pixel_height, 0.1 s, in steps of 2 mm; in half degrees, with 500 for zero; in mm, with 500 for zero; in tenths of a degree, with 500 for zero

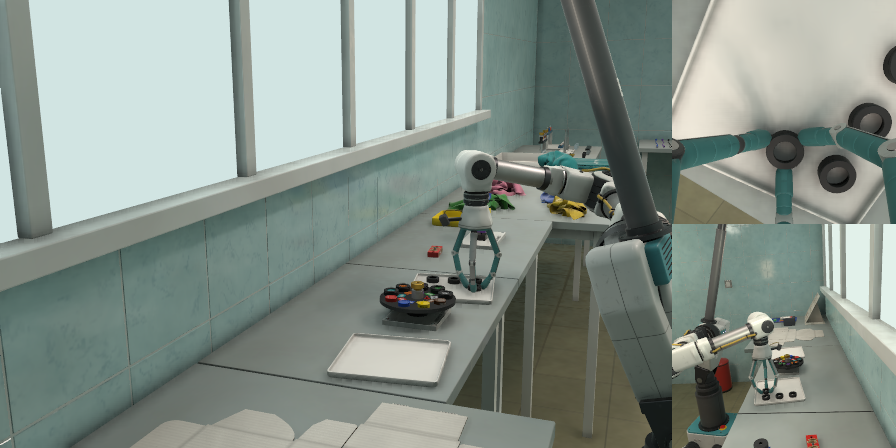R 329 526 1696, 0 100 0, 29 0 96, 28, tips 0 -19 199, 18 10 199, -19 11 199. Base. Camera 1361, 0 21 98, 100 2 0

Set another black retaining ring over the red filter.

R473285418500500500484t500517494i479488492m521488492 B500500500
